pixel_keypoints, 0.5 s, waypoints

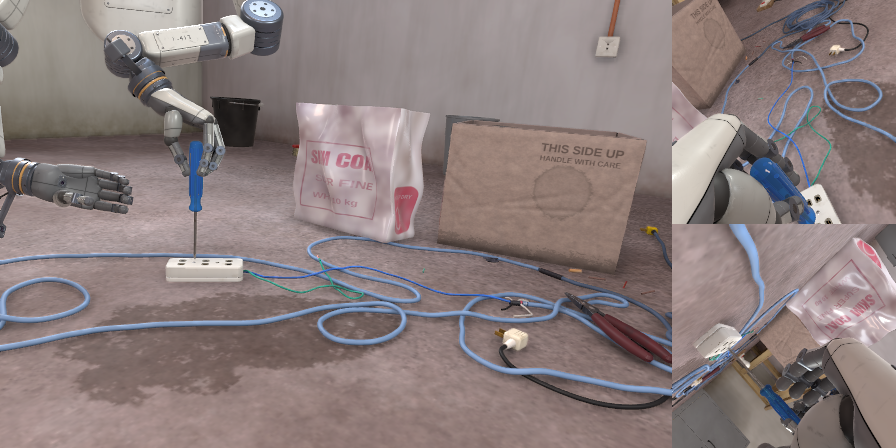R -393 -35 807, 83 17 -53, 52 9 85, 50, tips 15 14 124, 21 79 125, 4 79 125, -12 80 122, -27 82 109. L -235 -92 789, 6 100 3, -99 6 -13, 10, tips 15 -34 123, 21 -57 126, 4 -61 124, -13 -52 122, -28 -55 109. Camera 329, 7 -96 -26

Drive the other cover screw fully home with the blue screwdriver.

R233453500252464503288472498t500500500i500500500m500500500r500500500 L350308495352417497364415499t501471487i499515494m501516492r500500500l500499500
